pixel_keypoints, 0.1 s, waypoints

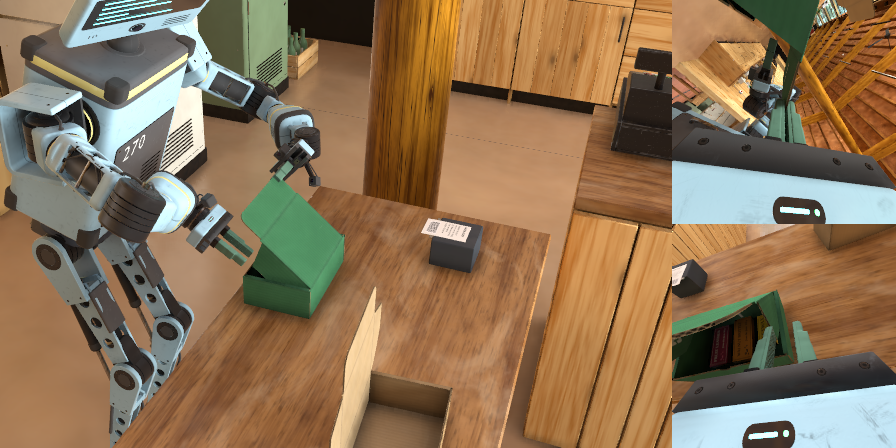R -206 70 1766, 77 63 7, -35 52 -78, 26. L -143 -112 1922, -33 49 -81, 63 -52 -57, 2. Base. Camera 1148, 4 -85 -53

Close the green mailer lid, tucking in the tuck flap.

R365503474410549477401567476 L459398500442428501439433499 B500500500
